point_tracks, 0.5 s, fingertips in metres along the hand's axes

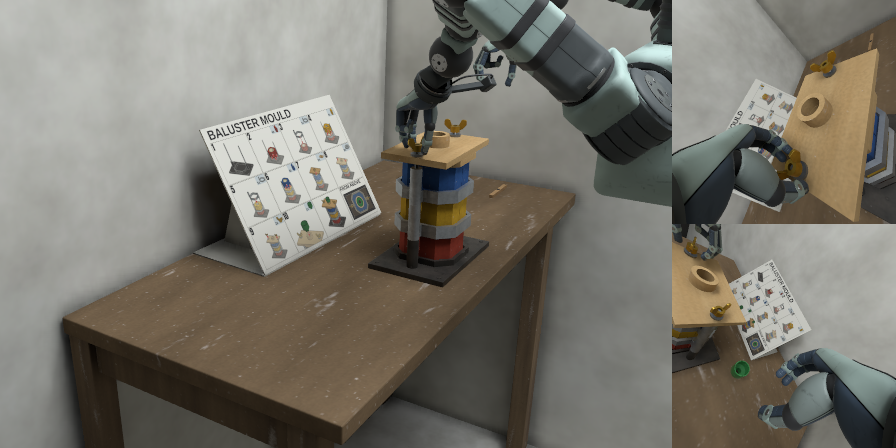R 342 -307 1563, -1 93 36, -98 -8 19, 38, tips 12 14 105, 20 64 105, 5 64 106, -8 34 55. L 147 -144 1325, -2 92 39, 47 35 -81, 35, tips 12 -15 105, 20 -63 105, 5 -63 105, -8 -34 55. Base. Camera 598, 0 -93 -36
0: (499.8, 21.4, 1.520)
1: (508.6, 80.0, 1.557)
2: (480.9, 78.7, 1.568)
3 thumb: (0.012, 0.014, 0.105)
4 index: (0.020, 0.064, 0.105)
5 middle: (0.005, 0.064, 0.106)
6 ring: (-0.008, 0.034, 0.055)
10: (420.4, 77.3, 1.279)
11: (424.7, 147.4, 1.303)
12: (407.9, 139.5, 1.347)
13 thumb: (0.012, -0.015, 0.105)
14 index: (0.020, -0.063, 0.105)
15 middle: (0.005, -0.063, 0.105)
16 ring: (-0.008, -0.034, 0.055)
base: (0.000, 0.000, 0.000)

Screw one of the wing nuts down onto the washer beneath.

0: (499.8, 21.5, 1.520)
1: (508.6, 80.0, 1.557)
2: (480.9, 78.8, 1.568)
3 thumb: (0.013, 0.014, 0.105)
10: (423.5, 50.1, 1.259)
11: (423.9, 121.7, 1.290)
12: (410.2, 112.4, 1.335)
